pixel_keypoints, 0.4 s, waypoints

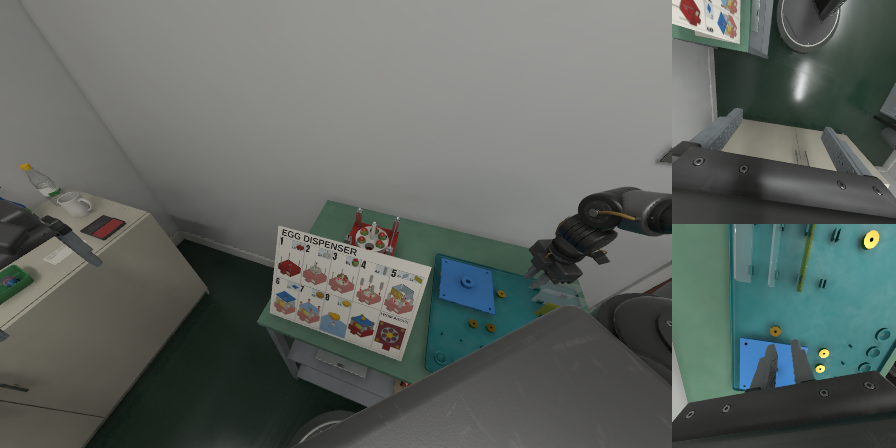R 569 162 712, 0 69 73, 5 73 -69, 20. L -403 94 342, 0 69 73, -39 67 -63, 110. Base. Camera 775, 0 -69 -73

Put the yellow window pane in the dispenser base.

R778581460741605464745624465 L127515500 B500500500
